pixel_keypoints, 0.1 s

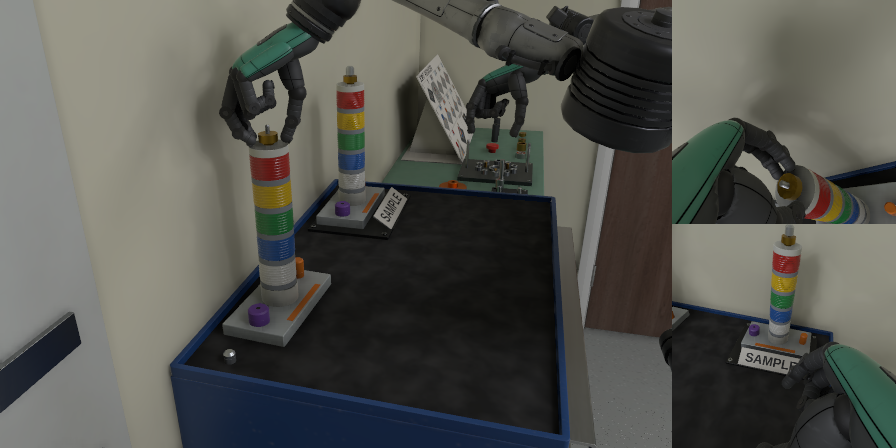R 279 -171 1064, -18 98 -5, -91 -14 39, 39, tips 15 9 125, 15 84 126, 6 44 74, -10 40 66, -21 39 59. L -84 -114 748, 2 91 41, 100 -2 0, 29, tips 15 -25 124, 23 -70 126, 6 -69 125, -10 -42 57, -22 -41 53. Base. Camera 461, -3 -91 -41

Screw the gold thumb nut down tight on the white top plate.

R665258500672357499636353501t500500500i500500500m500500499r500500500l500500500 L426213503453358514412364491t500500500i500500500m500500500r500501505l500501502
